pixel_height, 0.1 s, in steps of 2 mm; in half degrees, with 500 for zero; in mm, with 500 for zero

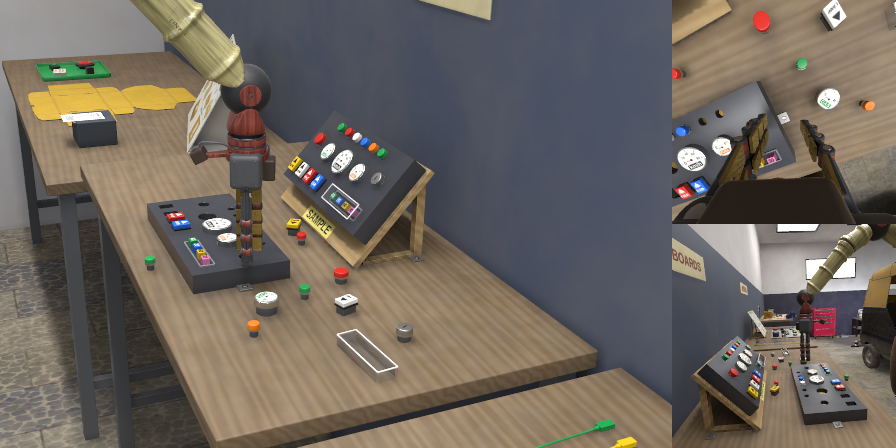R -139 604 1358, -1 100 1, 4 1 -100, 53. Camera 1545, 1 38 93, 100 -2 0

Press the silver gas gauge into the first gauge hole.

R257262467499511499500
